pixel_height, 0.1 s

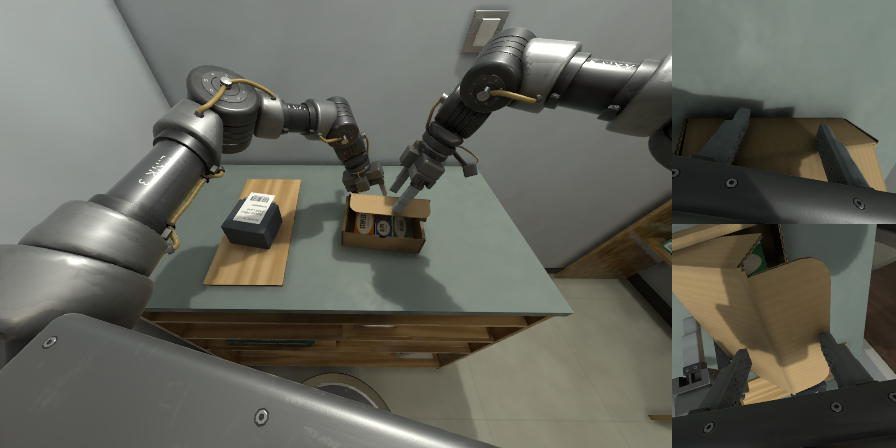R 144 361 396, -40 91 -9, -12 -15 -98, 73. L 118 485 518, 42 91 -5, 90 -42 -11, 70. Base. Head 14 49. Camera 531, 0 76 65, 100 0 0

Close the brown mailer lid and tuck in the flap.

R395198164500500500499 L373200045500500500501 B500500500 E499500
